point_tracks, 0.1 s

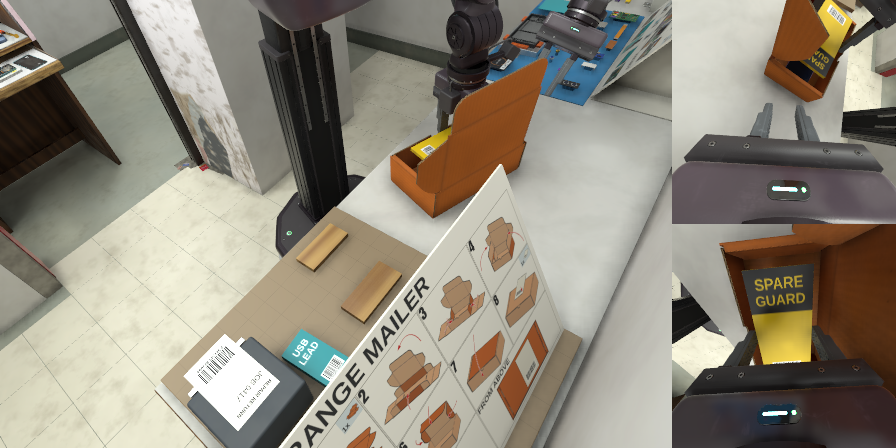R 237 -170 794, 11 63 77, 52 62 -59, 79. L 407 -277 818, -39 82 42, -83 -51 22, 32. Base. Camera 627, -11 -63 -77
0: (465.3, 79.4, 0.702)
1: (440.1, 123.0, 0.823)
2: (475.7, 148.2, 0.765)
10: (577.3, 23.0, 0.768)
11: (526.6, 78.9, 0.824)
12: (551.2, 90.3, 0.812)
base: (0.000, 0.000, 0.000)

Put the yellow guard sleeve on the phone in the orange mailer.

0: (463.5, 90.4, 0.719)
1: (439.4, 131.7, 0.840)
2: (473.5, 156.5, 0.783)
10: (577.4, 23.1, 0.769)
11: (526.9, 78.9, 0.825)
12: (551.3, 90.2, 0.813)
